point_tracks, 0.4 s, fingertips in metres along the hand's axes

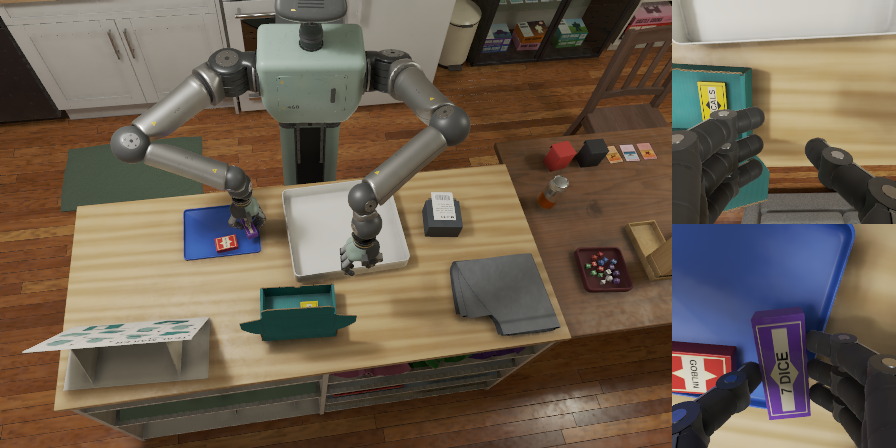R -300 -1 1735, -3 50 87, 90 -36 24, 31, tips 0 -25 145, 23 24 147, 0 24 147, -23 26 146. L 68 116 1464, -3 50 86, 100 -3 6, 31, tips 0 25 145, 23 -23 146, 0 -24 147, -23 -24 147. Base. Camera 1584, 4 -49 -87
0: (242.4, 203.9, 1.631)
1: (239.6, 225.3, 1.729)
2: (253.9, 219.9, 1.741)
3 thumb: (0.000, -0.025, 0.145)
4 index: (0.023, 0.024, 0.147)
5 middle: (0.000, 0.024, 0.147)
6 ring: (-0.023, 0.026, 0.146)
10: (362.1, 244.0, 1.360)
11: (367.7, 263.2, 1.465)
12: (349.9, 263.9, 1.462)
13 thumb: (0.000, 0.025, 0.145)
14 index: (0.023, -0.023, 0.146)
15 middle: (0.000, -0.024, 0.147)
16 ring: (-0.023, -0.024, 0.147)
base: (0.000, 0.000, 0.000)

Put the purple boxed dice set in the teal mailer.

0: (241.8, 201.1, 1.616)
1: (241.0, 222.1, 1.715)
2: (251.3, 218.1, 1.724)
3 thumb: (0.000, -0.017, 0.143)
4 index: (0.023, 0.019, 0.146)
5 middle: (0.000, 0.018, 0.145)
10: (362.2, 243.9, 1.360)
11: (367.7, 263.1, 1.465)
12: (349.9, 263.8, 1.462)
13 thumb: (0.000, 0.026, 0.145)
15 middle: (0.000, -0.023, 0.147)
